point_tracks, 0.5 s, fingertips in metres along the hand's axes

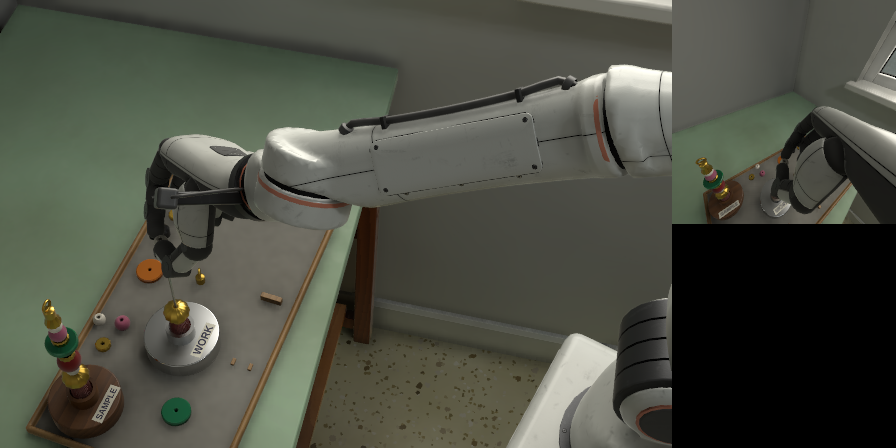R -195 24 1134, -43 65 63, -32 -76 57, 1, tips 25 49 154, 26 80 157, 9 63 91, -15 60 82, -31 58 74. Base. Camera 1144, 0 -59 -80
0: (195.5, 170.2, 1.058)
1: (160.1, 252.0, 1.128)
2: (155.9, 237.2, 1.140)
3 thumb: (0.025, 0.049, 0.154)
4 index: (0.026, 0.080, 0.157)
5 middle: (0.009, 0.063, 0.091)
6 ring: (-0.015, 0.060, 0.082)
7 little: (-0.031, 0.058, 0.074)
base: (0.000, 0.000, 0.000)

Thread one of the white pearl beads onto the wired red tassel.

0: (201.0, 205.1, 1.106)
1: (166.5, 281.2, 1.176)
2: (162.6, 267.4, 1.187)
3 thumb: (0.025, 0.052, 0.153)
4 index: (0.026, 0.076, 0.155)
7 little: (-0.030, 0.059, 0.074)
